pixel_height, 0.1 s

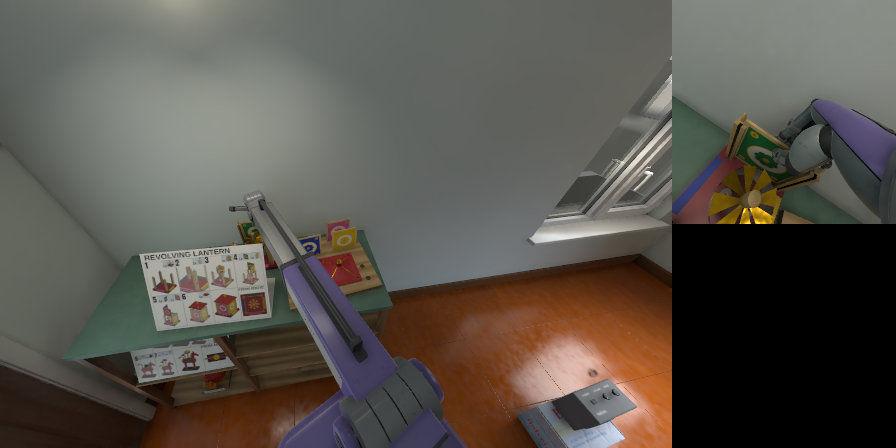R -389 687 826, -17 98 -2, -24 -2 97, 1, tips 15 38 122, 24 55 121, 7 54 123, -8 29 71, -17 31 63. Base. Camera 860, 0 65 76, 100 0 0

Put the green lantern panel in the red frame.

R253223160500500500499t499504499i499498499m500498499r500500499l501500500
